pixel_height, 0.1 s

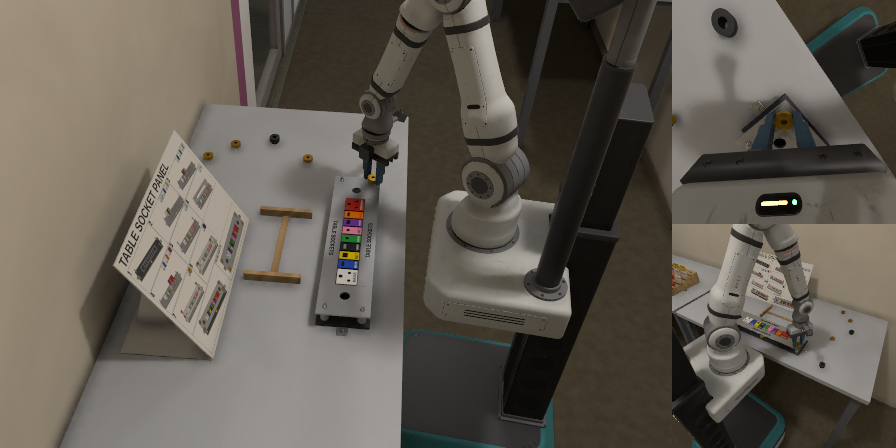R 111 1082 1346, 0 100 0, 76 0 -66, 27. Base. Camera 1145, 1 68 73, 100 -1 0

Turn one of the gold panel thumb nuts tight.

R372176063500563500495 B500500500
